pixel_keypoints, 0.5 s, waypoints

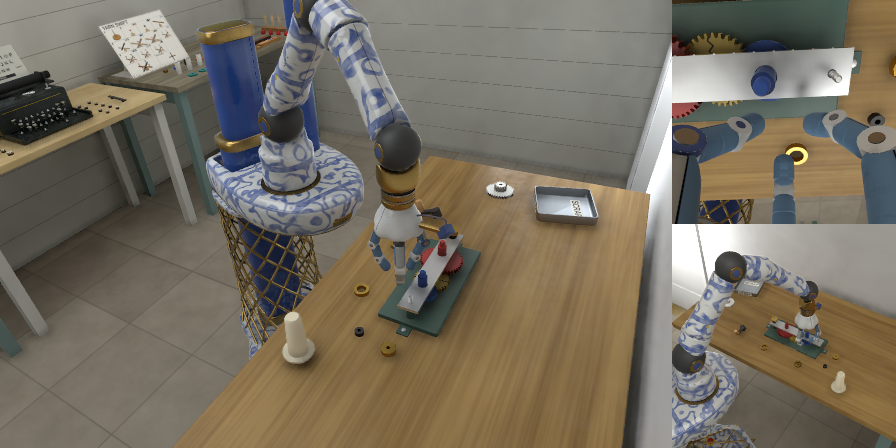R 119 84 890, 8 82 56, -89 31 -33, 36, tips 0 -26 146, 22 13 147, -22 13 147. Base. Camera 1504, -8 -82 -57

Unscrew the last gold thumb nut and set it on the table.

R602428563614508538584503578t500500500i500500500m500500500 B500500500
